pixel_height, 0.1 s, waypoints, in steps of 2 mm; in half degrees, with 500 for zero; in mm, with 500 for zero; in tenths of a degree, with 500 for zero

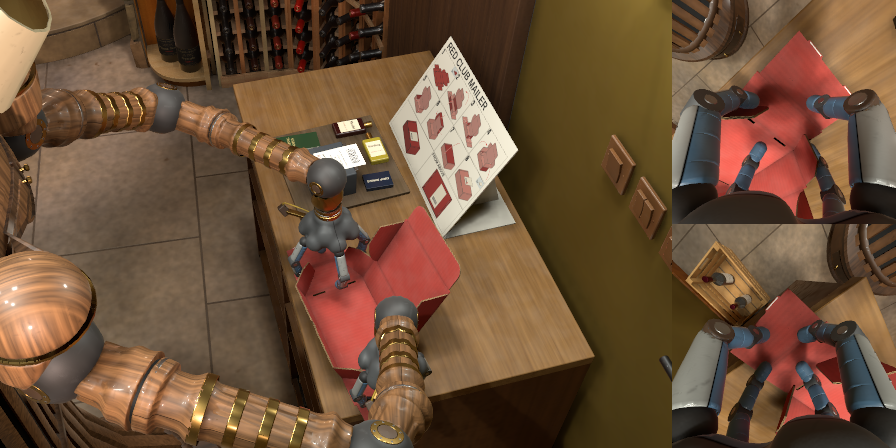R 104 1509 803, 1 100 0, -37 0 93, 61, tips 0 -41 178, 40 0 177, 0 40 177, -41 0 177. L -19 1488 1121, 2 100 -4, -37 4 93, 90, tips 0 56 178, 60 1 178, 0 -54 178, -59 0 178. Base. Camera 2329, 0 77 64, 100 0 0

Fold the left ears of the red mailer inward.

R388394407501500501506t500497501i504500502m500503501r498500501 L330265421499500499481t500492498i485500497m500512497r515499497 B500500500
